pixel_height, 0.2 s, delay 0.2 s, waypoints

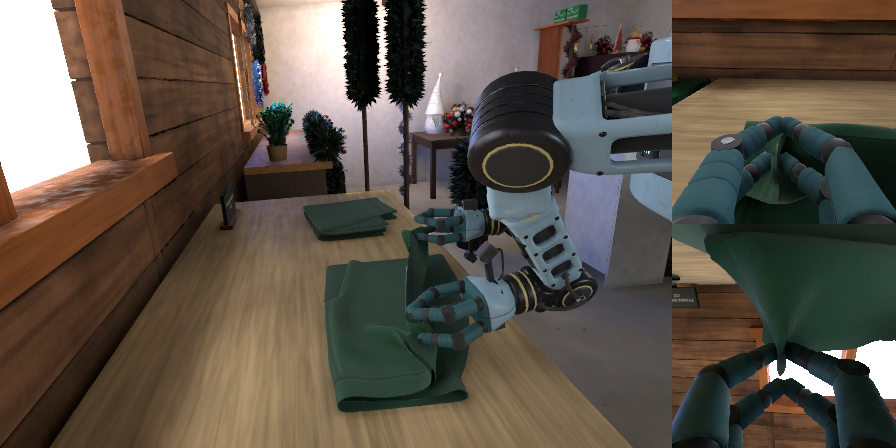R 163 304 868, -100 1 -2, 2 0 -100, 1, tips 18 -10 128, 19 7 128, -19 5 127, -19 -5 127. L 101 333 539, -98 18 -12, -12 0 99, 0, tips 19 3 132, 19 -6 133, -19 -17 129, -19 1 129. Base. Camera 412, -2 31 95, 100 6 0

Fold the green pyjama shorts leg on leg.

R420229101500500500499t500516492i500477486m500480487r500520487 L420322076500500500500t500476484i500537474m500527487r500475483 B499501499
